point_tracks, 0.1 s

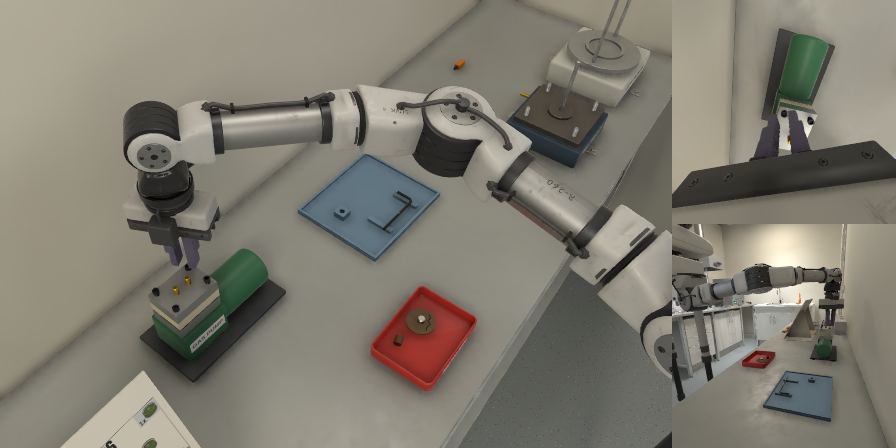R -216 47 896, -2 66 75, 98 14 -11, 14. Base. Camera 866, 3 -66 -75
0: (168.4, 197.7, 0.806)
1: (172.3, 254.2, 0.898)
2: (195.3, 257.8, 0.894)
base: (0.000, 0.000, 0.000)

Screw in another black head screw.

0: (164.7, 199.2, 0.800)
1: (168.2, 260.6, 0.886)
2: (192.5, 254.5, 0.894)
